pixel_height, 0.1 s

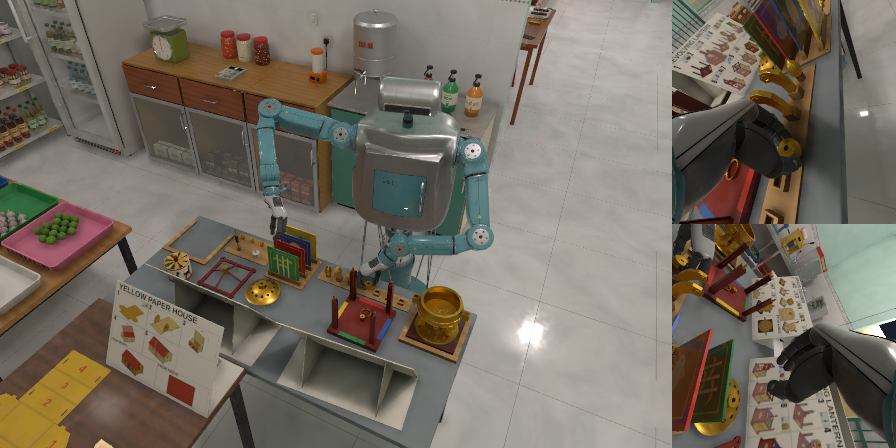R -228 1157 1321, -23 92 -33, 50 -18 -85, 28, tips 15 25 124, 20 68 125, 4 68 125. L 116 1377 1277, -1 100 -1, 97 1 22, 26, tips 15 -25 124, 21 -66 125, 4 -66 125. Base. Camera 1404, 0 64 77, 100 1 0

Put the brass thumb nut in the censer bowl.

R274233248500500500501t500500500 L367283029500500500486t500495499i500504499m500502499 B500500500
